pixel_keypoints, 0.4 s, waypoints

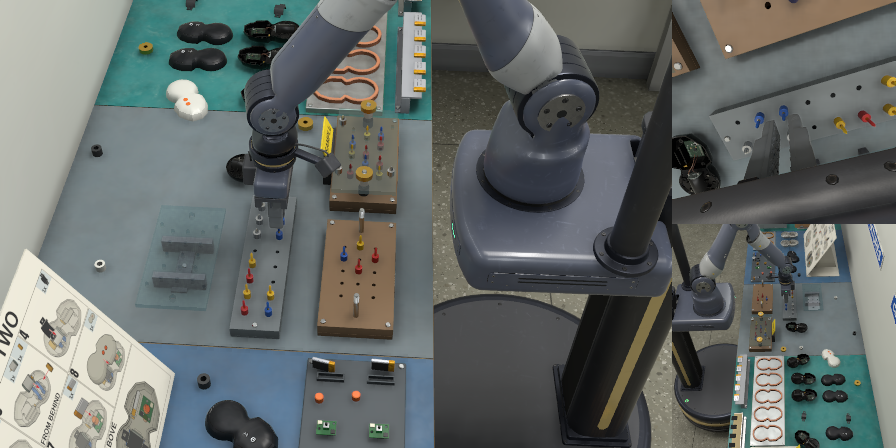R -90 -13 1406, -1 68 74, -7 73 -68, 13. Base. Camera 1902, 0 -67 -74

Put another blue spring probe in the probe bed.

R440419513 B500500500
